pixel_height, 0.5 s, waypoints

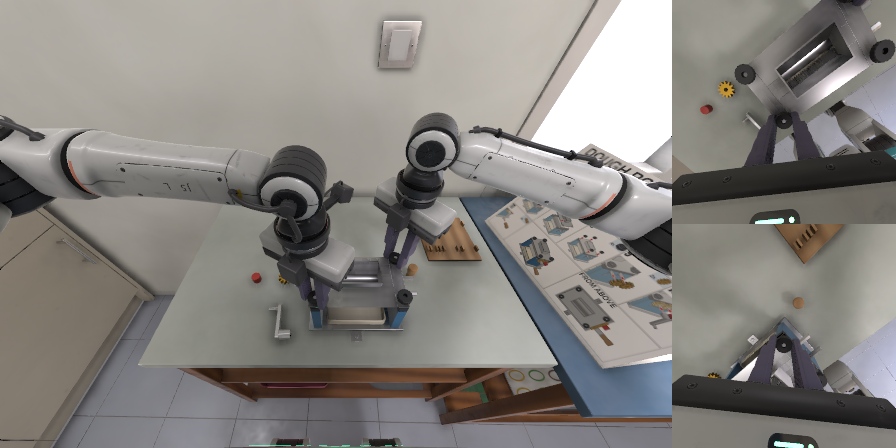R 129 398 287, 0 100 0, 63 0 -77, 26. L -40 397 195, 1 100 1, 88 0 -48, 26. Base. Head 0 46. Camera 527, 0 72 70, 100 0 0

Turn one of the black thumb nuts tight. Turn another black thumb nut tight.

R395256128500502500511 L314295131500500499511 B500500500 E499500
